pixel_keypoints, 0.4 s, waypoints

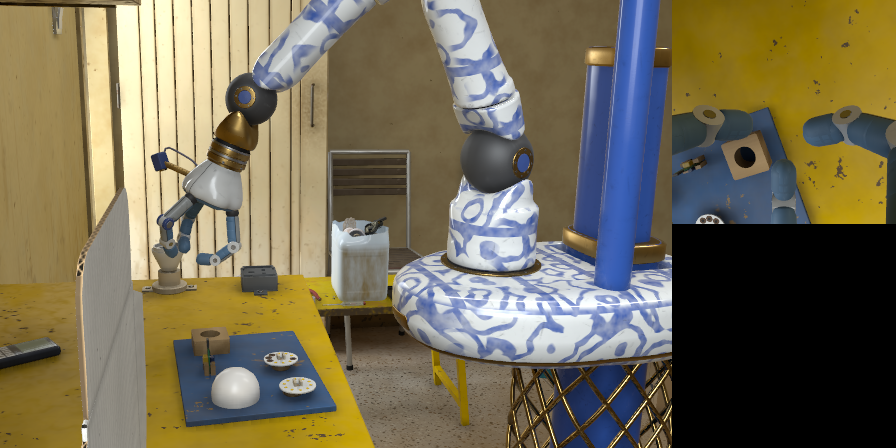R -222 48 1143, -40 91 14, 53 11 84, 35, tips 0 -31 134, 20 11 133, -20 11 133. Base. Camera 433, 1 -97 -23

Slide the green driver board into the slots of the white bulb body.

R374473413352605419369596418t500510498i497498500m503498500 B500500500
